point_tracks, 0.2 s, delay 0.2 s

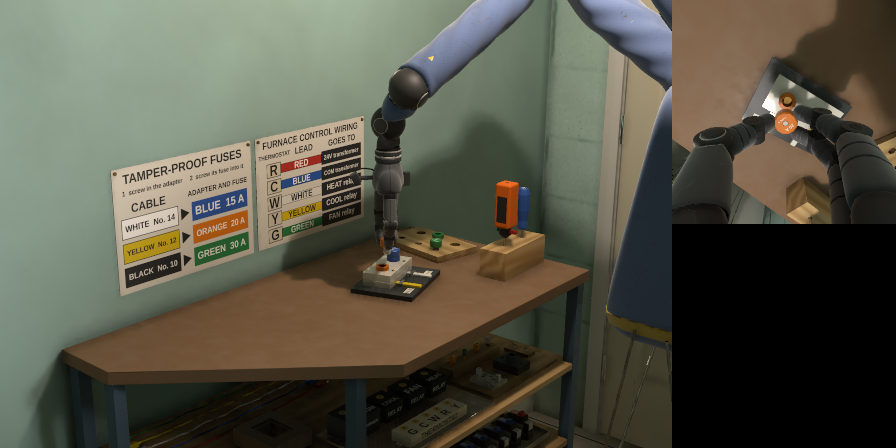R 118 29 2249, 1 96 29, -4 -29 96, 20, tips 0 -22 177, 15 21 178, -15 20 178. Camera 808, -1 -96 -29
0: (386.9, 184.9, 2.215)
1: (387.4, 238.5, 2.230)
2: (385.8, 233.2, 2.268)
3: (0.000, -0.022, 0.177)
4: (0.015, 0.021, 0.178)
5: (-0.015, 0.020, 0.178)

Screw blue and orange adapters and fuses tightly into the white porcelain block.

0: (381.8, 196.8, 2.226)
1: (382.1, 249.0, 2.248)
2: (381.1, 245.6, 2.272)
3: (0.000, -0.012, 0.174)
4: (0.015, 0.013, 0.175)
5: (-0.015, 0.014, 0.175)
